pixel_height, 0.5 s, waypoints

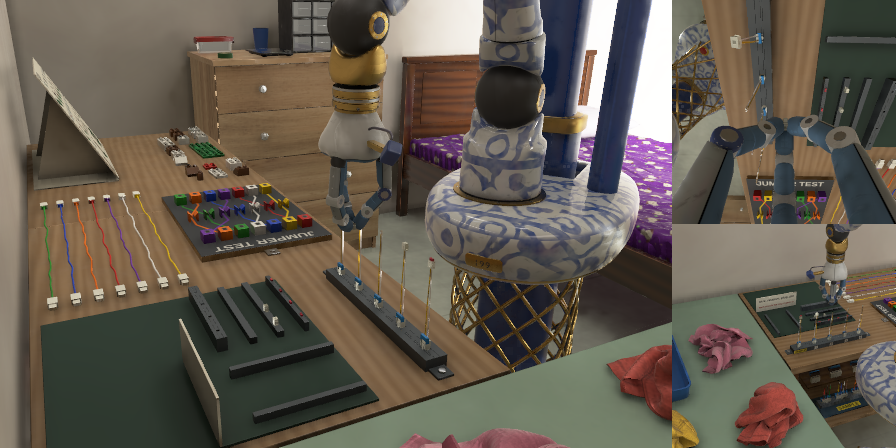R 24 282 761, -1 100 3, -100 -1 6, 0, tips 0 -8 146, 9 6 147, -5 3 146. Camera 430, 0 36 93, 100 -1 0

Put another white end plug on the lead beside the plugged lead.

R371218147499500498499t500505498i495495497m501500500
